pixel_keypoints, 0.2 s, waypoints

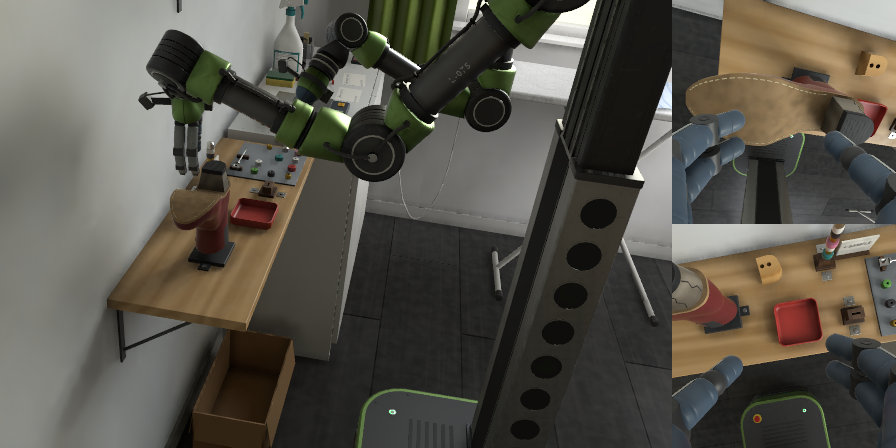R -108 -208 1513, -51 68 53, 22 -49 84, 64, tips 0 -41 145, 12 40 146, -12 40 146. L -268 -127 1309, -7 79 61, 1 -61 79, 61, tips 0 40 146, 12 -38 146, -12 -38 146. Camera 1674, 10 -85 -52

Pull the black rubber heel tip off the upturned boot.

R476290500443367498455344502t500500500i500500500m500500500 L368282545374354540364385536t500500500i500500500m500500500
